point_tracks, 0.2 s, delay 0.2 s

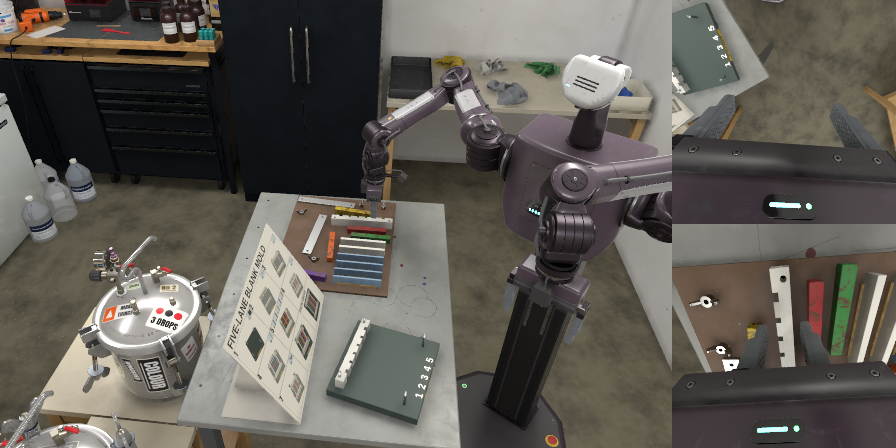R 128 -46 1801, 1 78 62, -12 62 -78, 36. L 374 177 993, 1 78 62, 76 40 -51, 110. Base. Camera 1162, -1 -78 -62
0: (374.1, 179.5, 1.727)
1: (373.6, 204.4, 1.823)
2: (372.5, 214.4, 1.779)
10: (553.2, 271.4, 0.918)
11: (571.9, 336.4, 0.960)
12: (504.9, 301.8, 1.027)
base: (0.000, 0.000, 0.000)

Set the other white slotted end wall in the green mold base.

0: (374.3, 181.7, 1.732)
1: (373.5, 206.4, 1.829)
2: (372.5, 216.5, 1.785)
10: (553.4, 271.2, 0.919)
11: (572.0, 336.2, 0.960)
12: (505.0, 301.5, 1.027)
